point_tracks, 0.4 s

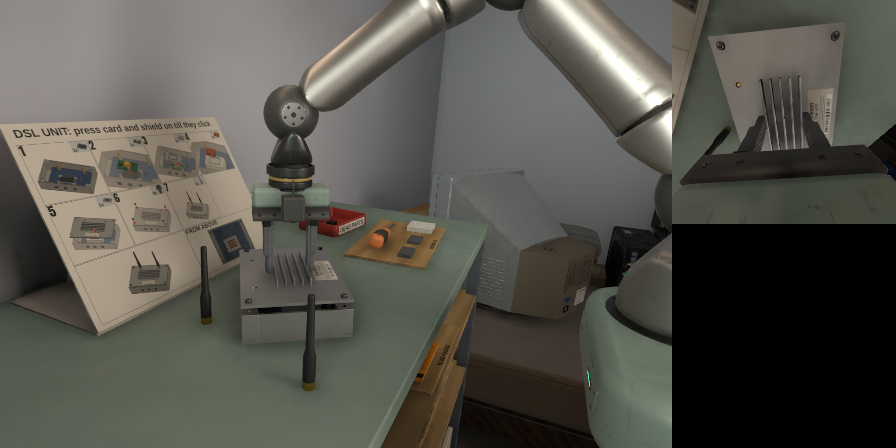R -71 60 694, -4 96 27, 98 -2 21, 51. Base. Camera 322, 4 -96 -28
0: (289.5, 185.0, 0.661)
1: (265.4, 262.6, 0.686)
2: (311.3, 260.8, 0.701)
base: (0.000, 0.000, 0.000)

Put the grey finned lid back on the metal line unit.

0: (289.5, 186.8, 0.662)
1: (268.8, 264.1, 0.689)
2: (308.0, 262.6, 0.701)
